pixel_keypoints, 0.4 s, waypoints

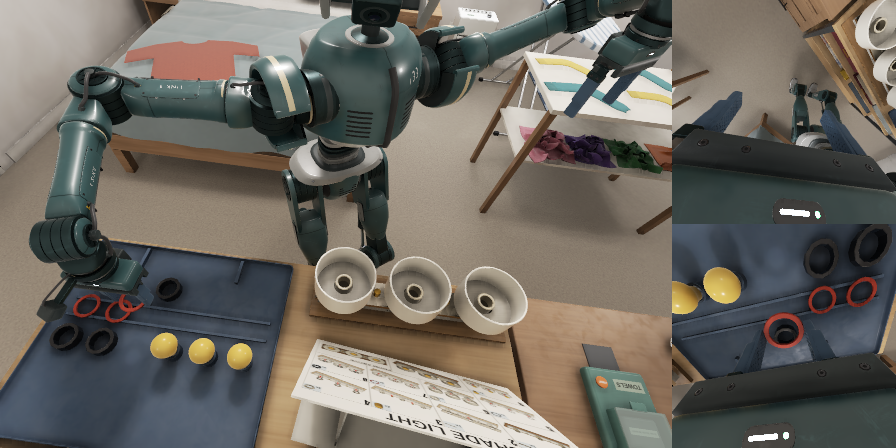R -404 143 627, -6 58 81, -99 -13 2, 53. L 507 -239 628, -7 58 81, -89 33 -32, 110. Base. Camera 736, 7 -58 -81

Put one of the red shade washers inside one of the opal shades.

R296544434342595445308588445 L805223500
